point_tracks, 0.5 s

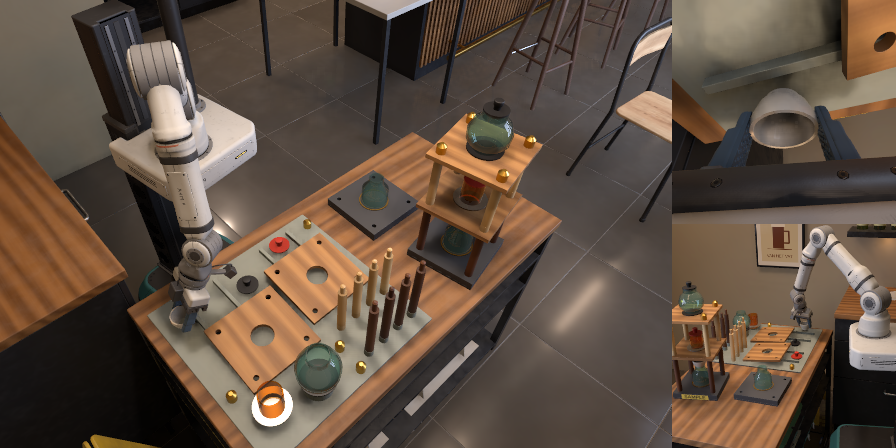R -371 224 1188, -36 78 51, 53 62 -57, 56. Camera 1082, 2 -68 -73
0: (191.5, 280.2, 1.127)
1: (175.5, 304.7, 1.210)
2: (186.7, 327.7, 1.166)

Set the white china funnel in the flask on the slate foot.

0: (217.2, 248.7, 1.123)
1: (200.2, 276.8, 1.204)
2: (210.6, 295.9, 1.166)
